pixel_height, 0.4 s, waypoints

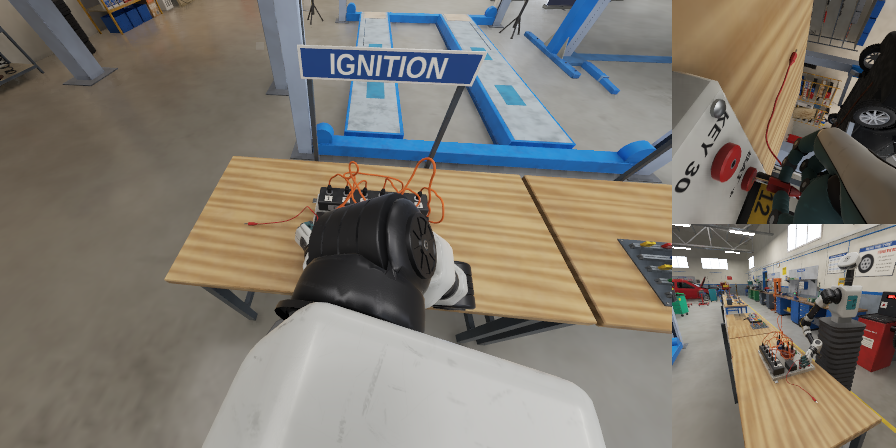R -70 666 435, 37 48 79, -90 -1 43, 2, tips 18 33 107, 21 55 109, 6 45 63, -10 43 56, -22 42 51. Base. Head -73 55. Camera 736, 0 82 57, 100 0 0

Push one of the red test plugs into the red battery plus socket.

R316231064500500500498t502507496i500488492m500500500r500500500l501499501
